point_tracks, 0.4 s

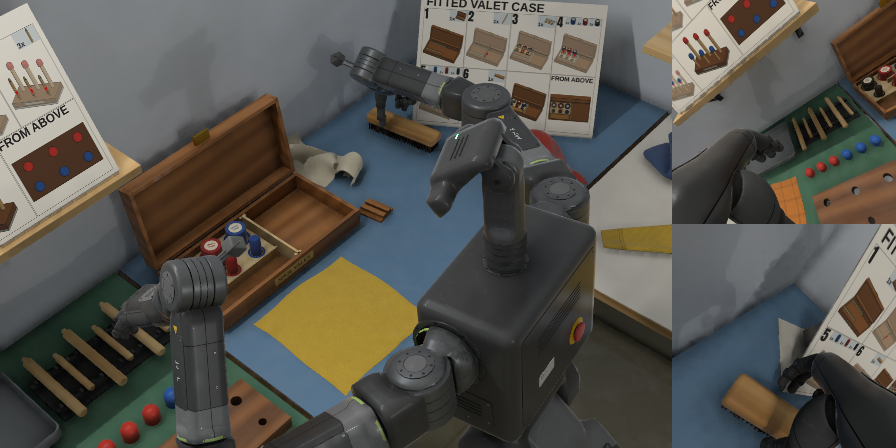R 131 -258 2335, 5 72 69, 59 -58 57, 60, tips 15 10 125, 24 85 126, 6 84 125, -10 40 66, -22 39 60. L -251 170 1487, 5 72 69, 81 37 -45, 96, tips 15 12 123, 21 -106 124, 4 -106 125, -13 -107 122, -28 -104 102. Base. Camera 1496, -5 -72 -69
0: (390.6, 69.3, 2.252)
1: (381.6, 120.9, 2.313)
2: (400.7, 103.2, 2.358)
3: (0.015, 0.010, 0.125)
4: (0.024, 0.085, 0.126)
5: (0.006, 0.084, 0.125)
6: (-0.010, 0.040, 0.066)
7: (-0.022, 0.039, 0.060)
10: (151.7, 282.6, 1.405)
11: (195.3, 354.6, 1.461)
12: (137.7, 321.3, 1.513)
13: (0.015, 0.012, 0.123)
14: (0.021, -0.106, 0.124)
15: (0.004, -0.106, 0.125)
16: (-0.013, -0.107, 0.122)
17: (-0.028, -0.104, 0.102)
base: (0.000, 0.000, 0.000)

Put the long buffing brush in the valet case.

0: (391.1, 75.3, 2.263)
1: (382.0, 126.5, 2.324)
2: (401.4, 109.0, 2.368)
3: (0.015, 0.009, 0.125)
7: (-0.021, 0.039, 0.060)
10: (151.8, 282.6, 1.405)
11: (195.3, 354.6, 1.462)
12: (137.7, 321.3, 1.513)
